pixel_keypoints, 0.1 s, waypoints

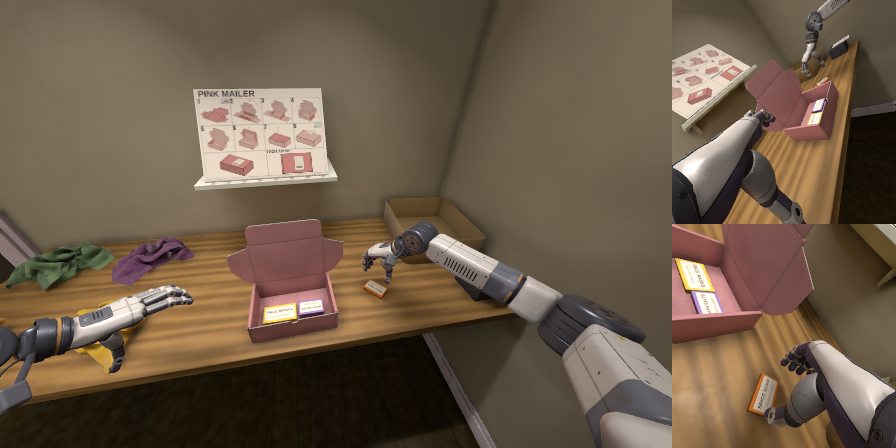R 134 163 740, 1 83 55, -71 -39 59, 67, tips 15 5 125, 21 88 126, 4 88 125, -12 88 122, -28 89 109. L -385 238 488, 22 64 74, -61 68 -41, 96, tips 15 36 106, 21 -129 107, 4 -130 108, -12 -131 104, -31 -125 83. Base. Camera 1461, 0 -83 -55

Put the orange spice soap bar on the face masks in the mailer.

R544534528550583533530567517t500500500i500501499r500500500l500501500 L270632501298698500347628501t500500499i501499500m500500500r500499500l500499500 B500500500
